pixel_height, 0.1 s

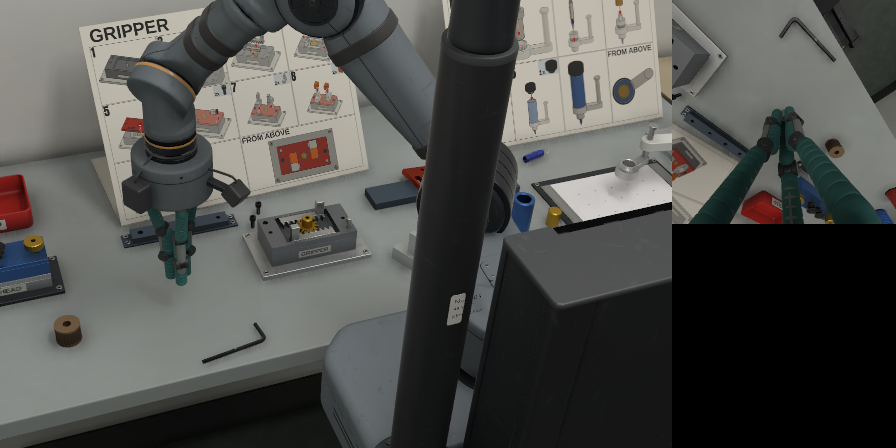R -171 887 1006, 0 100 0, 37 0 -93, 6. Base. Camera 951, 3 62 78, 100 -5 0

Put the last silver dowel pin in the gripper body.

R210243074500500499494 B500500500
